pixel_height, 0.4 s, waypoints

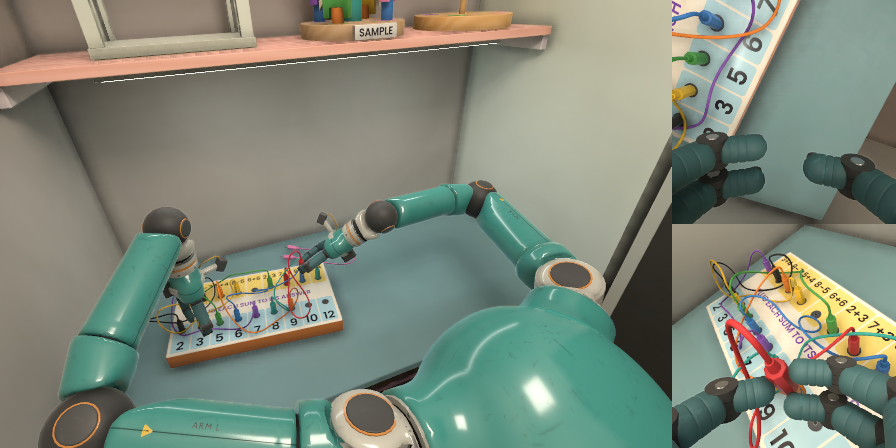R -104 548 673, -80 60 3, 24 27 93, 6, tips 0 -14 130, 12 11 131, -12 7 130. L -297 547 498, 0 100 0, 62 0 -78, 22, tips 0 20 129, 12 -18 130, -12 -19 130. Base. Camera 716, -2 54 84, 100 4 0

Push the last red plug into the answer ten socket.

R306289094502500496497t500502499i500497499m500500500 L200323169500500499500t500500500i500500500m500500500 B500500500
